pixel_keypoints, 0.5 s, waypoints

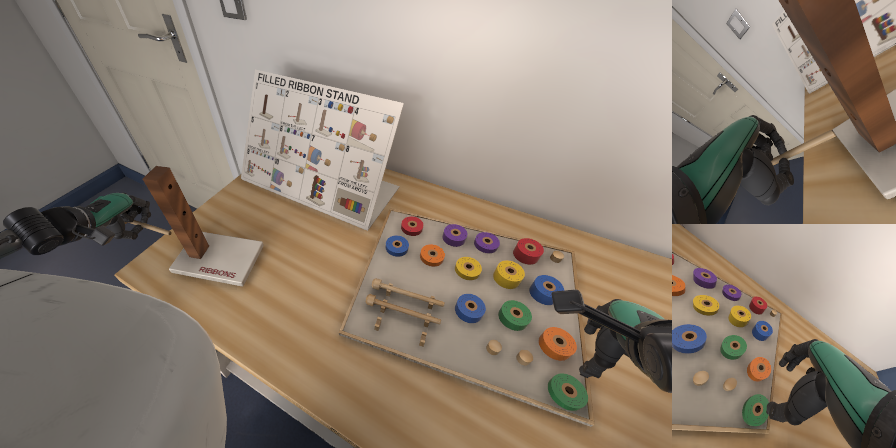R 378 184 481, 5 68 73, 62 -59 52, 57, tips 15 11 124, 23 82 126, 6 83 125, -10 40 66, -21 39 60. L -445 4 757, 10 43 90, -20 89 -40, 0, tips 17 -36 106, 20 -55 108, 6 -45 63, -10 -43 56, -21 -39 53. Base. Camera 601, -4 -69 -72

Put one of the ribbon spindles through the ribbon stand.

R806625501749719498760653503t500500500i500500500m500500500r500500501l501500500 L281451522309512495314501501t501492496i501509495m500500500r500500500l501500500 B500500500
